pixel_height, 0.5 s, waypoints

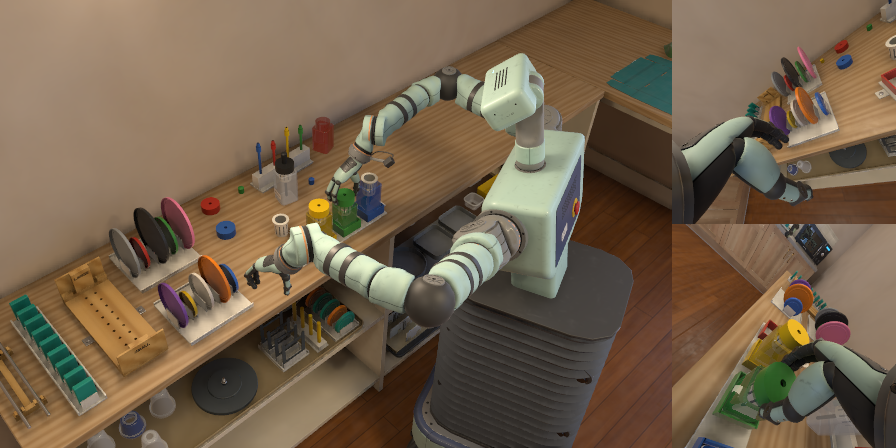R 24 1244 1454, 1 100 0, -88 1 -48, 48, tips 12 9 104, 20 69 105, 6 70 105. L -143 1160 1050, 0 100 0, 94 0 -34, 60, tips 13 -3 104, 20 -75 105, 6 -76 105. Base. Camera 1361, 0 68 73, 100 0 0

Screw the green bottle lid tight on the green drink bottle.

R344196115500617500485t502519497i499489499m500490498 L270286201500500500501t500500500i500500500m500499500 B500500500
